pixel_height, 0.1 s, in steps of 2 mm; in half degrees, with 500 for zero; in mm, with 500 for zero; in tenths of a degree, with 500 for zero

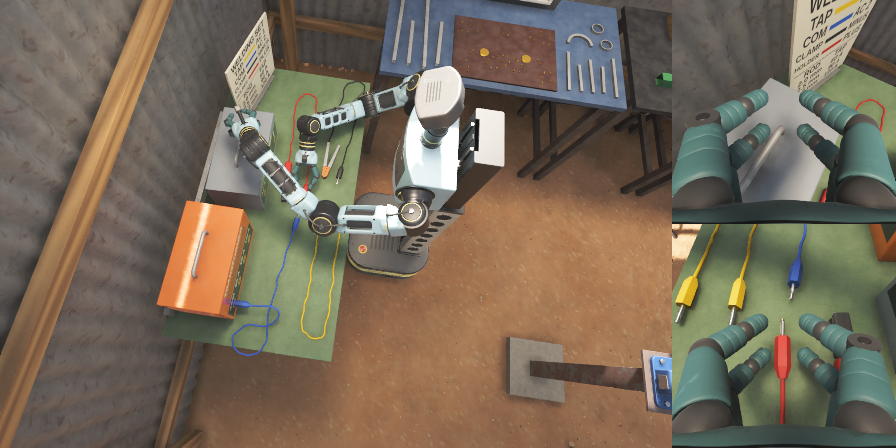R -54 1336 587, -7 61 -79, -100 0 8, 26, tips 19 -21 131, 19 21 131, -19 21 131, -19 -21 131. L -265 1114 724, -35 53 77, 91 -1 42, 26, tips 19 21 131, 19 -22 131, -19 -22 131, -19 21 131. Base. Camera 2204, 5 95 31, 100 -5 0

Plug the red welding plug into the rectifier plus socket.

R304183434t500500500i500500500m500500500r500500500 L236110545500501501500i500500500m500500500r500500500 B500500500
